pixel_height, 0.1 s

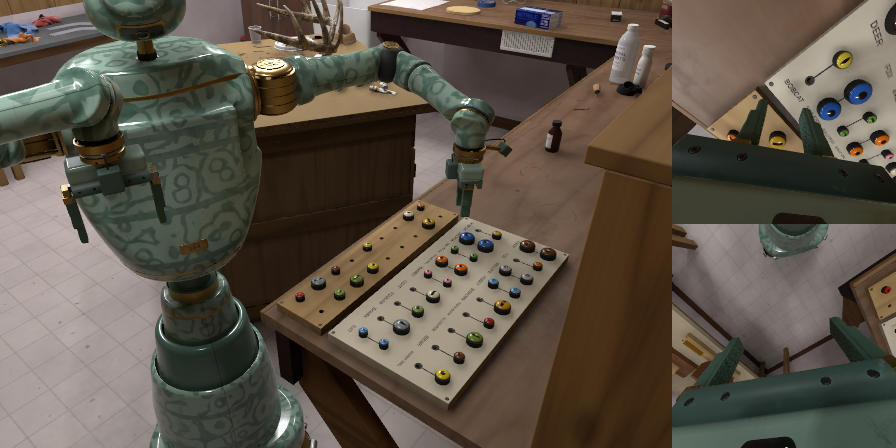R -355 462 733, 0 100 0, 89 0 45, 110. L 275 649 1074, 0 100 -1, -1 -1 -100, 41. Base. Camera 699, -1 54 84, 100 3 0

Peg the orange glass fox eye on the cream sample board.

R122223236500500500500 L443198049500481501500 B500500500
